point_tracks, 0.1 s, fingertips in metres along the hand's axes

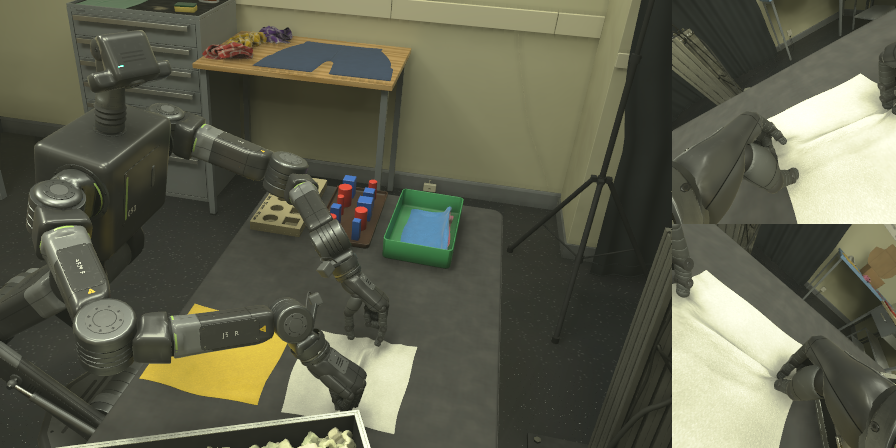R 14 344 1216, -5 85 53, 97 17 -19, 0, tips 14 39 125, 16 54 126, 6 45 63, -10 43 56, -22 42 51. L 61 242 1370, -12 95 30, -97 -18 18, 27, tips 15 -19 124, 15 -76 127, 7 -44 72, -10 -41 63, -21 -39 59. Base. Camera 932, 4 -86 -51
0: (346.2, 357.3, 1.153)
1: (337.4, 402.8, 1.218)
2: (347.6, 405.2, 1.214)
3 thumb: (0.014, 0.039, 0.125)
4 index: (0.016, 0.054, 0.126)
5 middle: (0.006, 0.045, 0.063)
6 ring: (-0.010, 0.043, 0.056)
7 little: (-0.022, 0.042, 0.051)
10: (371.4, 284.3, 1.334)
11: (353.1, 333.5, 1.374)
12: (374.3, 338.1, 1.365)
13 thumb: (0.015, -0.019, 0.124)
14 index: (0.015, -0.076, 0.127)
15 middle: (0.007, -0.044, 0.072)
16 ring: (-0.010, -0.041, 0.063)
17 little: (-0.021, -0.039, 0.059)
base: (0.000, 0.000, 0.000)

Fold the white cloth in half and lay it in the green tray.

0: (345.9, 359.6, 1.154)
1: (336.8, 405.0, 1.219)
2: (347.2, 407.4, 1.215)
3 thumb: (0.016, 0.059, 0.119)
4 index: (0.019, 0.036, 0.119)
6 ring: (-0.010, 0.044, 0.055)
7 little: (-0.021, 0.041, 0.051)
10: (370.0, 284.5, 1.334)
11: (352.0, 333.8, 1.373)
12: (373.0, 338.3, 1.365)
14 index: (0.015, -0.075, 0.126)
15 middle: (0.006, -0.044, 0.074)
16 ring: (-0.010, -0.041, 0.065)
